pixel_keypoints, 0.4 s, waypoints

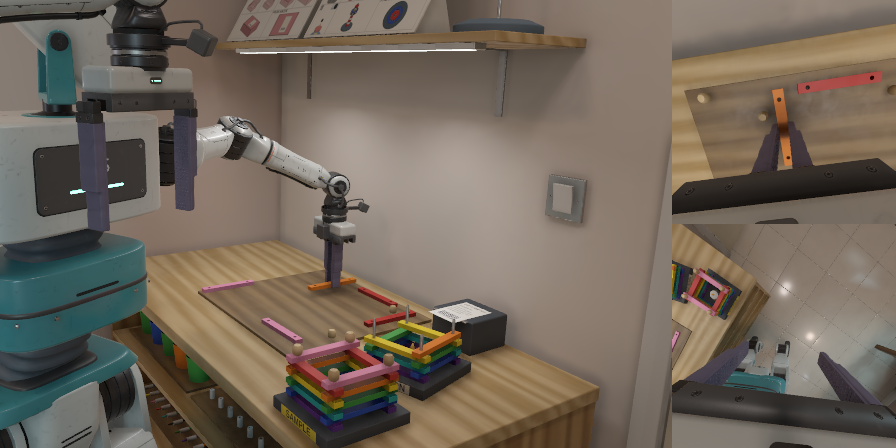R -229 -18 781, -3 97 23, -49 18 -85, 128. L -9 151 1719, -3 97 24, 56 21 -80, 17. Base. Camera 572, 3 -97 -23

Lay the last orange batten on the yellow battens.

R306326500 L512495419513568424507565417
